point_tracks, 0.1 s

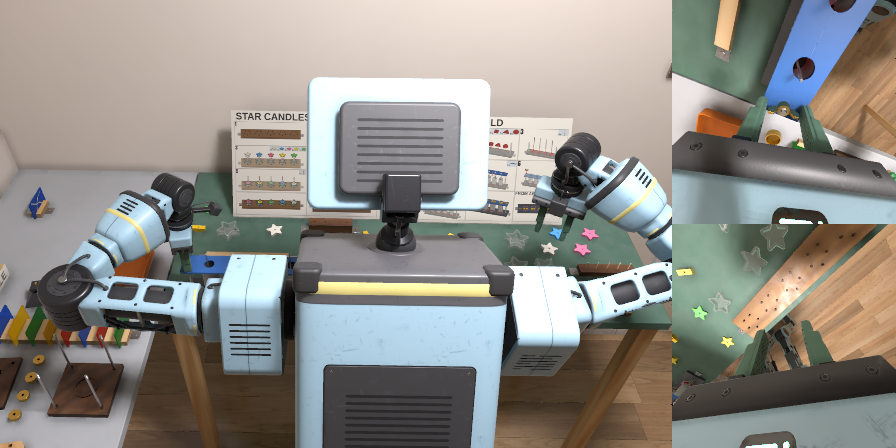R 480 14 1329, -1 73 68, 86 36 -37, 44. L -356 84 1422, -2 73 68, 20 67 -71, 43. Base. Camera 1164, 1 -73 -68
0: (564.7, 187.7, 1.247)
1: (536.0, 224.1, 1.341)
2: (564.3, 234.5, 1.317)
10: (178.3, 221.3, 1.340)
11: (186.4, 267.6, 1.400)
12: (185.9, 248.9, 1.445)
base: (0.000, 0.000, 0.000)

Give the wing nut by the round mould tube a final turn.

0: (564.7, 187.7, 1.247)
1: (535.9, 224.1, 1.341)
2: (564.2, 234.4, 1.317)
10: (178.3, 221.6, 1.340)
11: (192.8, 265.8, 1.405)
12: (179.7, 250.8, 1.440)
